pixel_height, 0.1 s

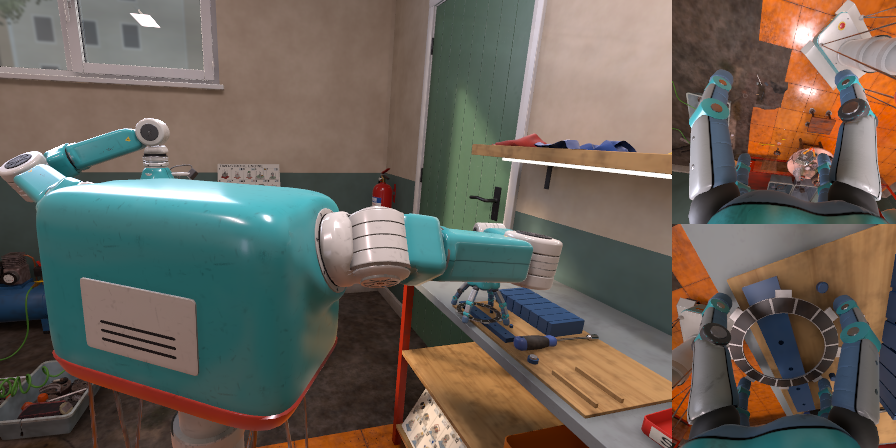R 403 458 892, 0 100 0, 67 0 -74, 126, tips 0 -74 123, 71 0 123, 0 74 122, -72 0 123. L -465 220 939, 0 100 0, 95 0 -32, 126, tips 0 73 123, 73 0 123, 0 -73 123, -73 0 123. Base. Camera 482, 1 24 97, 100 -3 0

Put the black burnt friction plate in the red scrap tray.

R478310025t500504500i495500500m500495502r506500500 L160213262 B500500500
